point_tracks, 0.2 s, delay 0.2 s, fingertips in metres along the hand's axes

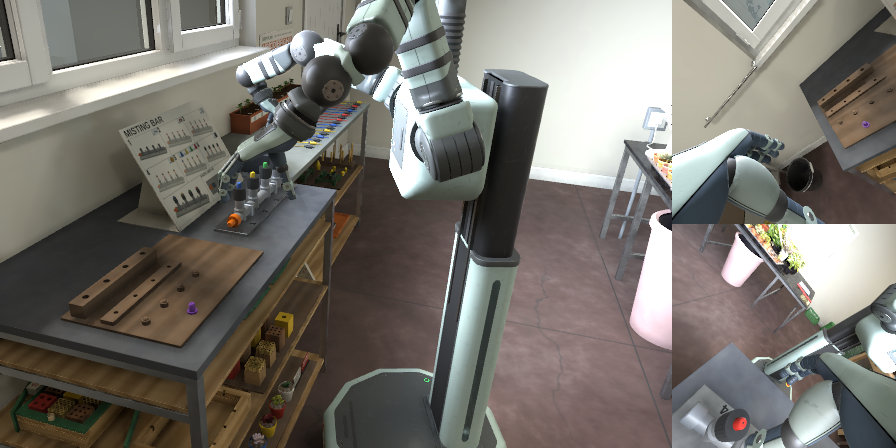R -171 -273 1653, -4 90 44, 93 20 -31, 69, tips 13 -2 104, 20 80 105, 6 81 105, -8 34 55. L -119 -48 825, -5 90 43, 100 2 7, 81, tips 13 10 103, 18 -89 104, 3 -89 105, -11 -90 102. Base. Camera 662, 5 -90 -43
0: (279.8, 96.0, 1.601)
1: (266.9, 132.8, 1.667)
2: (292.9, 137.0, 1.639)
3 thumb: (0.013, -0.002, 0.104)
4 index: (0.020, 0.080, 0.105)
5 middle: (0.006, 0.081, 0.105)
6 ring: (-0.008, 0.034, 0.055)
10: (256.9, 115.4, 0.773)
11: (290.8, 192.9, 0.829)
12: (225.2, 191.5, 0.821)
13 thumb: (0.013, 0.010, 0.103)
14 index: (0.018, -0.089, 0.104)
15 middle: (0.003, -0.089, 0.105)
16 ring: (-0.011, -0.090, 0.102)
base: (0.000, 0.000, 0.000)

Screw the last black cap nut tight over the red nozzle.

0: (288.4, 87.4, 1.592)
1: (274.1, 125.6, 1.649)
2: (302.8, 127.9, 1.638)
3 thumb: (0.012, -0.002, 0.104)
6 ring: (-0.008, 0.033, 0.055)
10: (256.9, 115.4, 0.773)
11: (290.8, 193.0, 0.828)
12: (225.1, 191.5, 0.821)
